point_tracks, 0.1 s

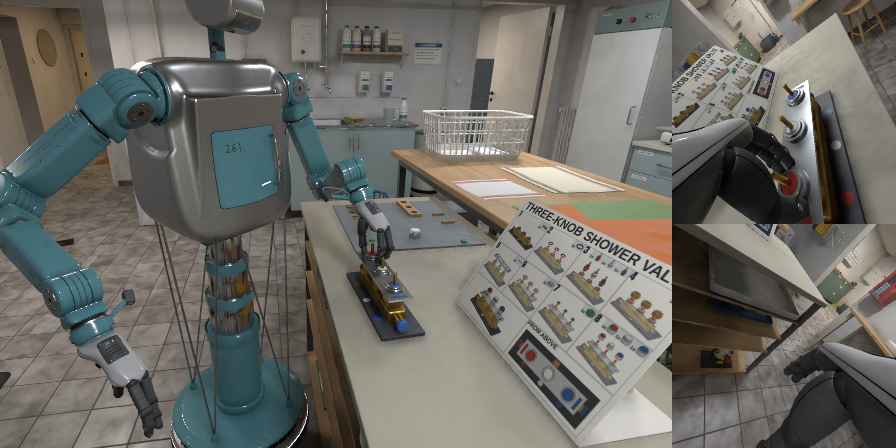R -342 312 683, -1 93 36, 80 22 -56, 96, tips 15 -12 123, 21 106 124, 4 106 125. L 94 77 1030, -1 93 36, -68 -27 68, 36, tips 15 -19 125, 24 -70 125, 7 -71 125. Base. Camera 1337, 1 -93 -36
0: (121.7, 348.4, 0.640)
1: (117.5, 390.8, 0.715)
2: (153.1, 423.3, 0.651)
3: (0.015, -0.012, 0.123)
4: (0.021, 0.106, 0.124)
5: (0.004, 0.106, 0.125)
10: (373.9, 208.7, 0.987)
11: (363.8, 249.4, 1.049)
12: (380.0, 256.4, 1.011)
13: (0.015, -0.019, 0.125)
14: (0.024, -0.070, 0.125)
15: (0.007, -0.071, 0.125)
base: (0.000, 0.000, 0.000)

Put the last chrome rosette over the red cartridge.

0: (121.8, 348.4, 0.640)
1: (117.6, 390.9, 0.715)
2: (153.2, 423.3, 0.651)
10: (374.0, 208.3, 0.986)
11: (363.3, 248.7, 1.050)
12: (380.5, 256.3, 1.009)
13: (0.015, -0.017, 0.125)
14: (0.024, -0.072, 0.125)
15: (0.007, -0.072, 0.125)
